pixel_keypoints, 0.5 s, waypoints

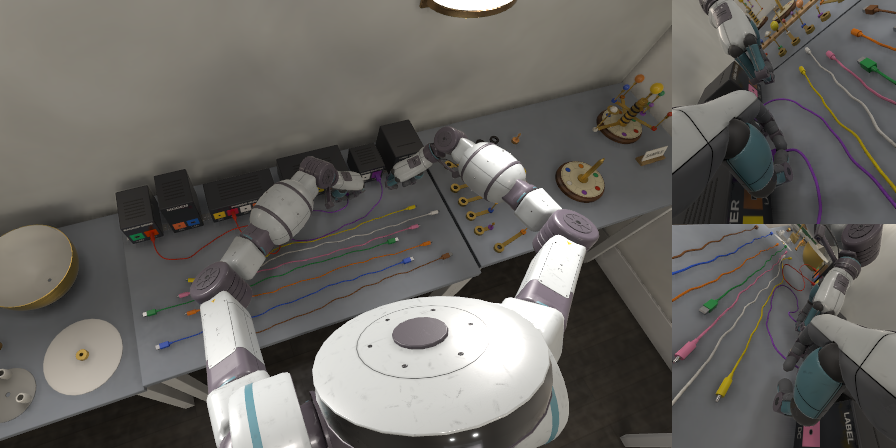R 222 -135 1458, -14 36 92, -95 20 -22, 5, tips 24 40 133, 26 76 136, 9 54 93. L 38 -93 1452, -8 37 92, -91 35 -23, 0, tips 24 -48 133, 28 -68 136, 9 -55 85. Base. Camera 1269, 7 -47 -88

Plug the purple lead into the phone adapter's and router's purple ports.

R572417500563441499559443501t500500500i500500500m500501500 L510430503506456504511453503t501497499i500504498m500500500 B500500500
